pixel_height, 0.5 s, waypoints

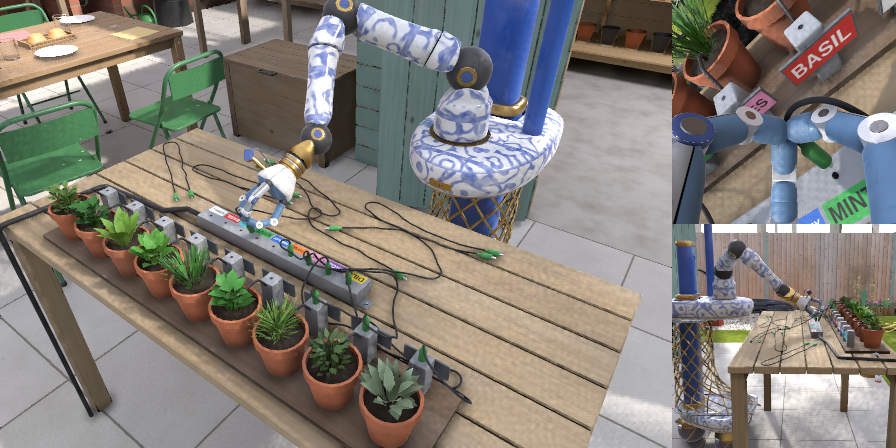R -208 634 897, -62 47 -63, 2 81 59, 0, tips 0 -6 134, 7 6 135, -7 5 134. Base. Camera 736, -1 58 81, 100 1 0

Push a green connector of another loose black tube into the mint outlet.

R244220100499500500500t500508495i490493492m508495493 B500500500
